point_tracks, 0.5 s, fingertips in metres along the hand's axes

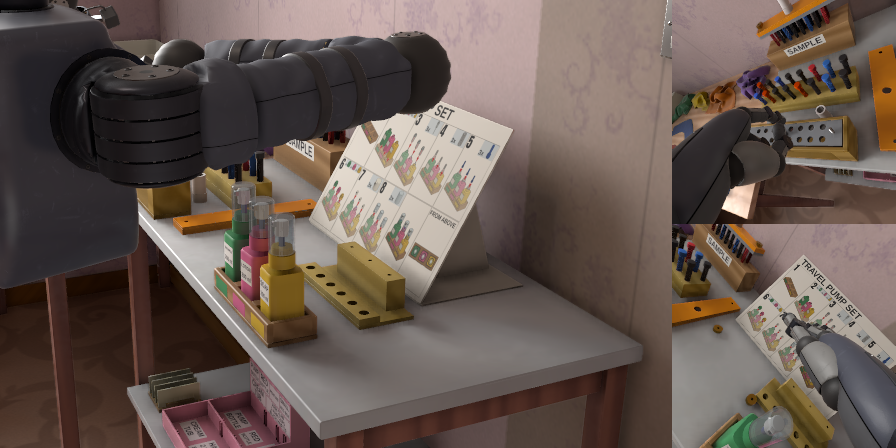R -128 -81 1429, 8 86 51, 63 -44 64, 28, tips 56 104 74, 26 140 101, 4 153 102, -17 144 98, -40 122 85. L -384 -205 1709, -2 94 33, -53 27 -80, 0, tips 33 -78 95, 29 -110 121, 5 -41 64, -10 -38 59, -22 -37 55. Base. Camera 1413, 1 -94 -34
0: (236.5, 90.7, 1.368)
1: (235.6, 173.8, 1.414)
2: (258.4, 160.6, 1.445)
3 thumb: (0.056, 0.104, 0.074)
4 index: (0.026, 0.140, 0.101)
5 middle: (0.004, 0.153, 0.102)
6 ring: (-0.017, 0.144, 0.098)
7 little: (-0.040, 0.122, 0.085)
10: (110.1, 35.6, 1.669)
11: (110.2, 106.0, 1.701)
12: (118.4, 104.0, 1.717)
13 thumb: (0.033, -0.078, 0.095)
14 index: (0.029, -0.110, 0.121)
15 middle: (0.005, -0.041, 0.064)
16 ring: (-0.010, -0.038, 0.059)
17 little: (-0.022, -0.037, 0.055)
base: (0.000, 0.000, 0.000)

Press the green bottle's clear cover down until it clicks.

0: (230.0, 136.8, 1.410)
1: (241.1, 201.9, 1.491)
2: (266.6, 184.5, 1.503)
3 thumb: (0.055, 0.104, 0.074)
4 index: (0.026, 0.143, 0.097)
10: (109.9, 35.9, 1.670)
11: (110.0, 106.3, 1.702)
12: (118.2, 104.3, 1.718)
17 little: (-0.022, -0.038, 0.055)
